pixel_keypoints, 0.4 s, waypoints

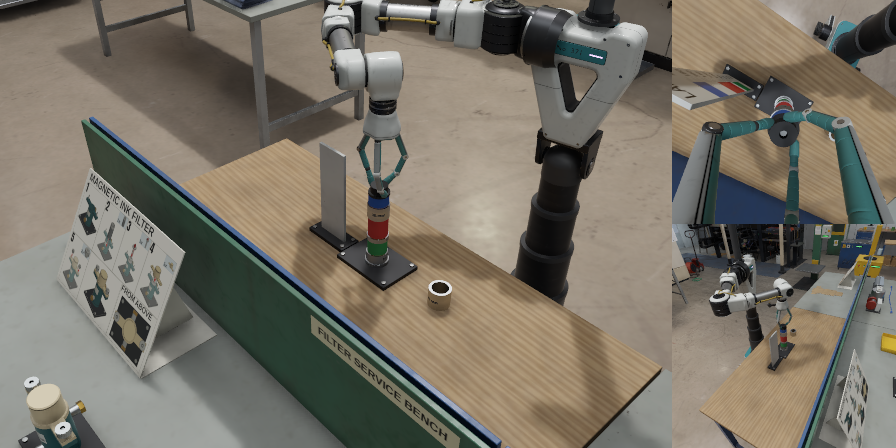R 102 -86 1630, 1 80 61, 67 44 -59, 35, tips 0 -23 198, 21 -6 196, -10 25 198. Base. Camera 1968, -1 -80 -60

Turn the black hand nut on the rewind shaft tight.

R544377499528432506557457492t500481501i516527503m473495501 B500500500
